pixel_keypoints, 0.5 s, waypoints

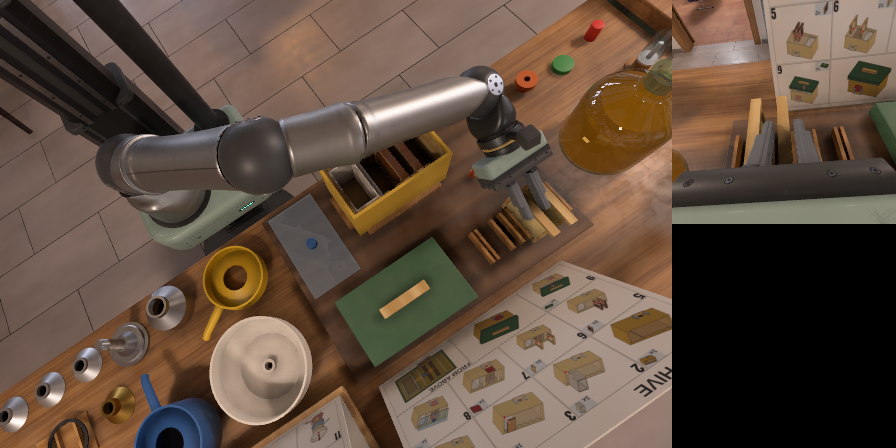R 343 -29 648, 53 81 25, -83 55 -1, 23. Base. Camera 768, -16 -27 -95

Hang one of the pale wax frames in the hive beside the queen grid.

R667385499701469498691478499 B500500500
